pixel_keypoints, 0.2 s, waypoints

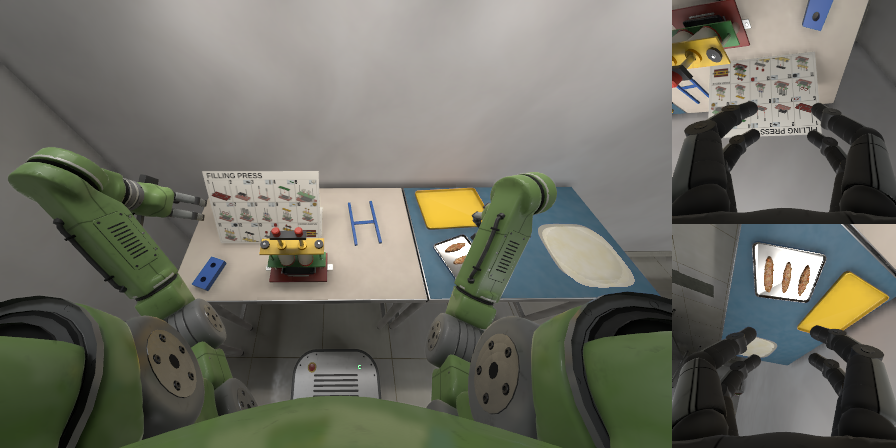R 454 17 634, 43 28 86, -51 -71 49, 59, tips 19 -38 146, 18 37 146, -18 38 146, -18 -37 146. L -389 -39 584, 7 10 99, -99 -12 8, 60, tips 18 38 147, 18 -38 146, -18 -37 147, -18 38 147. Base. Camera 1673, 0 -56 -83

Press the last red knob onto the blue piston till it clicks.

R667488500671525496646491503t500500500i500500500m500499500r500500500 L288474494317484493349487498t500500500i500500500m500500500r500500500 B500500500
